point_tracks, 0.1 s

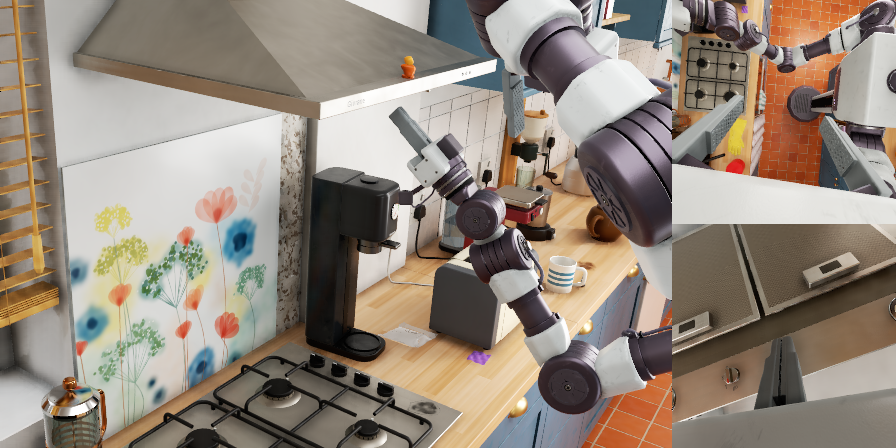R 92 -190 1260, -63 -77 5, -43 30 -85, 0. L 257 -99 884, 19 72 67, 73 35 -59, 104. Camera 1899, 5 -93 -36
0: (437.9, 163.1, 1.255)
1: (393.3, 105.8, 1.269)
2: (388.7, 107.9, 1.252)
10: (558.3, 45.7, 0.804)
11: (609.0, 152.8, 0.848)
12: (511.9, 122.3, 0.921)

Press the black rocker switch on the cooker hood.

0: (434.8, 153.3, 1.252)
1: (390.0, 96.2, 1.266)
2: (385.3, 98.2, 1.249)
10: (560.3, 45.4, 0.803)
11: (610.8, 152.7, 0.847)
12: (513.4, 122.0, 0.920)
